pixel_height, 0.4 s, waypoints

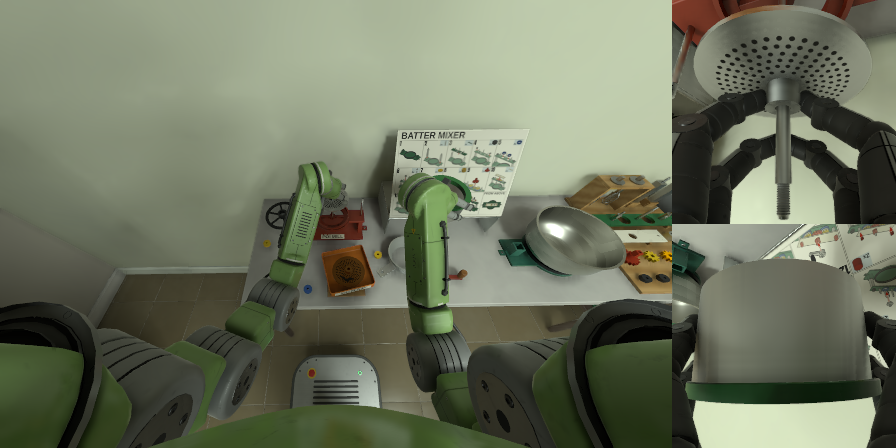R 302 486 428, 53 64 55, -72 0 69, 112, tips 19 -65 149, 18 62 148, -18 68 146, -18 -71 145. L -13 586 558, 17 79 60, -96 -2 29, 17, tips 18 15 147, 18 -18 146, -18 -6 143, -18 5 143. Base. Head 0 55. Camera 812, 0 82 58, 100 0 0

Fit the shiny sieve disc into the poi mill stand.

R441198329500500500485t499537502i501442494m501474505r501527505 L331202162501500500485t500481492i500527488m500513494r500487494 B500500500 E500500
